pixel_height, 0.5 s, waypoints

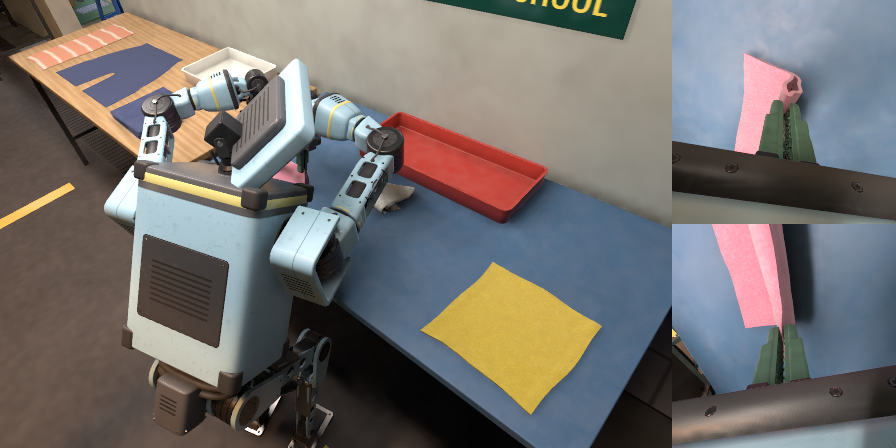R -203 862 1143, -17 97 -18, 67 24 70, 4. L -366 863 1309, -18 97 -19, 68 26 69, 4. Base. Camera 945, -8 70 71, 99 11 0

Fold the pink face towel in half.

R316171032489501510496 L273146031490500510496
